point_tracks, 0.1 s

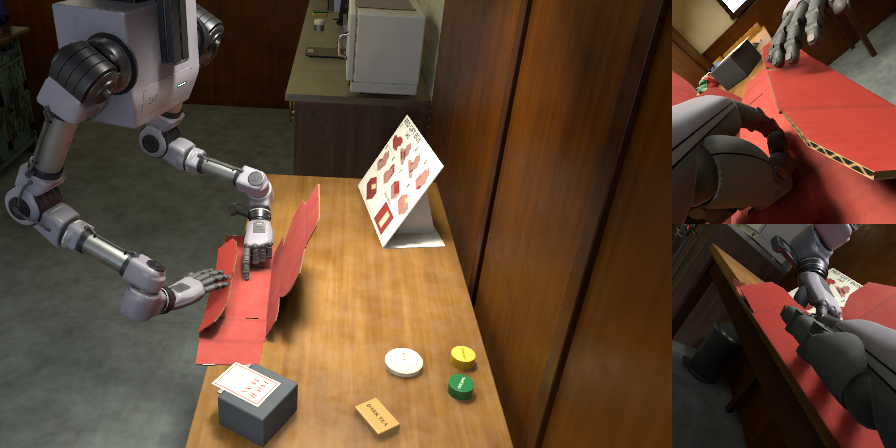R -354 211 1639, 22 61 76, 51 -74 45, 29, tips 56 104 74, 30 143 97, 5 153 102, -20 144 97, -44 122 85. L -228 128 1784, 0 97 25, -2 -25 97, 0, tips 33 -78 95, 26 -110 121, 5 -40 64, -11 -37 58, -27 -36 55. Base. Camera 1763, 5 -87 -49
0: (176.2, 280.4, 1.548)
1: (189.6, 314.0, 1.628)
2: (201.4, 298.6, 1.650)
3: (0.056, 0.104, 0.074)
4: (0.030, 0.143, 0.097)
5: (0.005, 0.153, 0.102)
6: (-0.020, 0.144, 0.097)
7: (-0.044, 0.122, 0.085)
10: (251.1, 227.3, 1.754)
11: (252.8, 268.2, 1.794)
12: (252.1, 270.4, 1.774)
13: (0.033, -0.078, 0.095)
14: (0.026, -0.110, 0.121)
15: (0.005, -0.040, 0.064)
16: (-0.011, -0.037, 0.058)
17: (-0.027, -0.036, 0.055)
base: (0.000, 0.000, 0.000)

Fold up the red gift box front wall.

0: (175.4, 280.6, 1.539)
1: (187.7, 314.1, 1.620)
2: (199.4, 298.8, 1.642)
5: (0.005, 0.153, 0.103)
6: (-0.020, 0.143, 0.099)
7: (-0.043, 0.119, 0.089)
10: (250.0, 229.2, 1.760)
11: (252.1, 269.1, 1.804)
12: (251.3, 271.7, 1.785)
13: (0.033, -0.079, 0.094)
14: (0.024, -0.080, 0.126)
16: (-0.011, -0.038, 0.059)
